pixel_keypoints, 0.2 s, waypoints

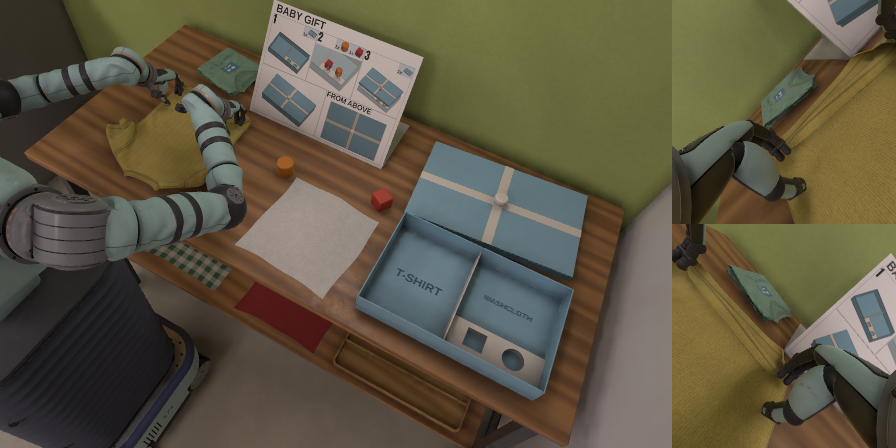R -280 -263 1313, -4 51 86, 47 -75 47, 34, tips 13 16 104, 18 62 105, 4 63 105. L -458 -357 1362, -4 51 86, -47 75 -47, 33, tips 13 -16 104, 18 -62 105, 4 -63 105. Base. Camera 994, 7 -55 -83

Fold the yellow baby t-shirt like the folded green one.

R390310504390369502403347505t500500500i500501501m500500500 L326263504330323502344303505t500500500i500500500m500500500 B500500500
